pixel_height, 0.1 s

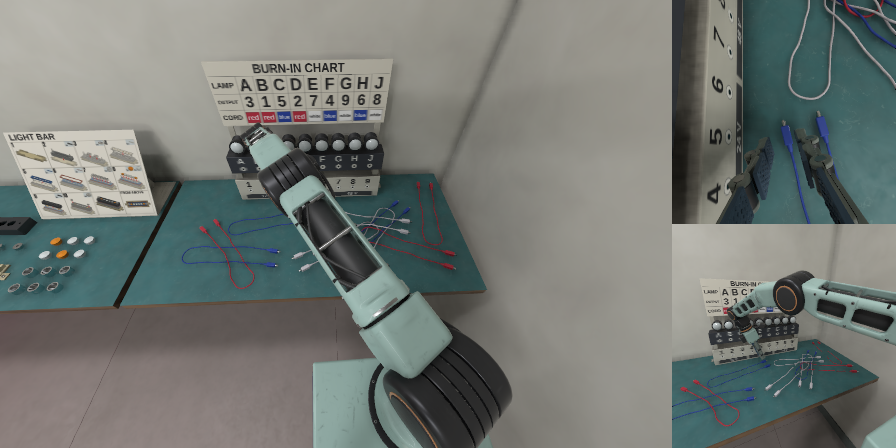R -118 648 662, 37 92 9, 24 0 -97, 30. Camera 708, 0 77 64, 100 0 0

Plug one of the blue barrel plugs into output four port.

R302199056
